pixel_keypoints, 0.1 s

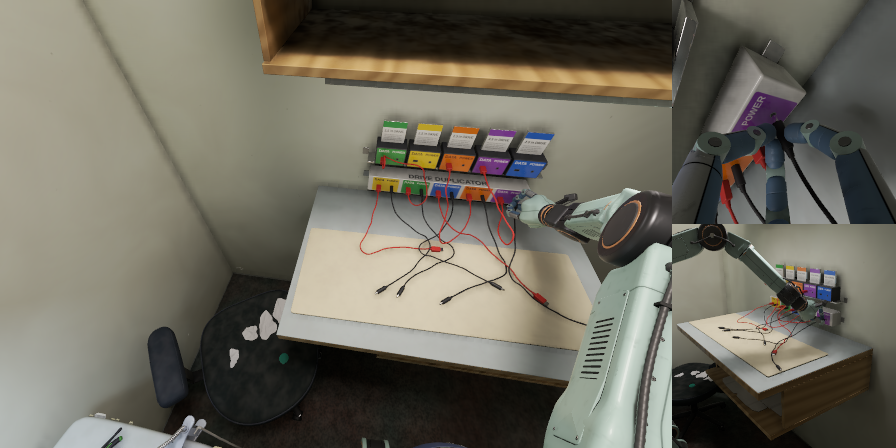R 578 -58 893, 4 -22 97, -2 97 22, 10, tips 0 -17 147, 13 2 144, -7 -6 141. Base. Head 8 50. Camera 1555, 0 -64 -77

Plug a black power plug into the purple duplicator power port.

R703489504679464497677482503t500500500i479491487m519501490 B500500500
